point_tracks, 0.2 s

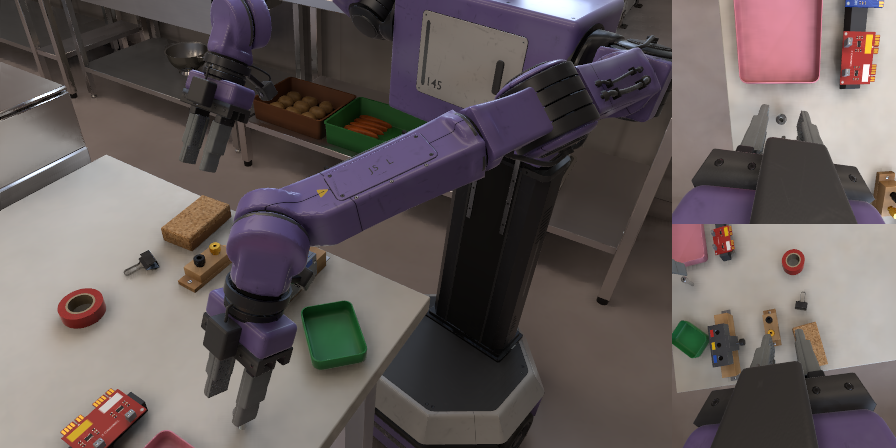R -206 -97 838, -32 93 14, -82 -35 44, 32. L -118 196 630, -26 89 37, -71 -43 55, 42. Camera 608, 0 -78 -62
0: (221.7, 80.8, 0.820)
1: (210.7, 163.7, 0.826)
2: (186.0, 153.3, 0.849)
10: (252.2, 307.8, 0.586)
11: (214.0, 380.6, 0.647)
12: (247.6, 413.7, 0.613)

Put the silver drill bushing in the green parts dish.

0: (221.8, 80.9, 0.820)
1: (210.7, 163.8, 0.826)
2: (186.0, 153.3, 0.849)
10: (252.9, 313.9, 0.592)
11: (215.0, 385.5, 0.653)
12: (248.3, 418.6, 0.619)
